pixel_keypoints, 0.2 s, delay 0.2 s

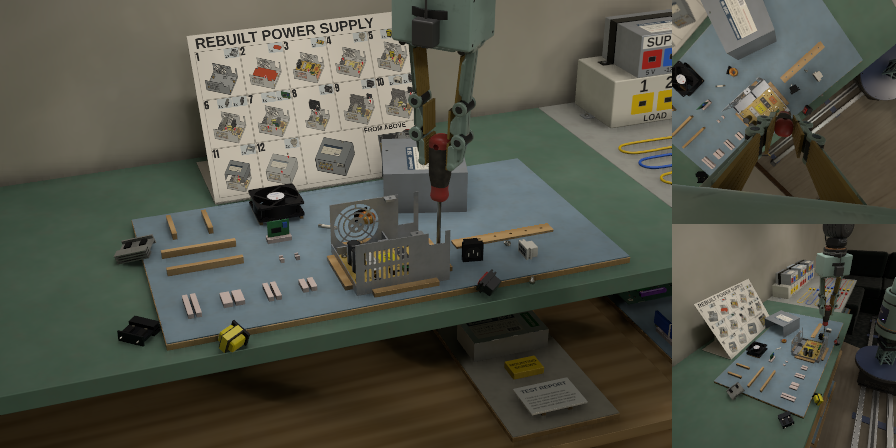R 150 -108 1498, 3 88 48, 84 23 -48, 30. Base. Camera 816, -3 -89 -46

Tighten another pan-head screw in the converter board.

R605266501589387492616384510 B500500500
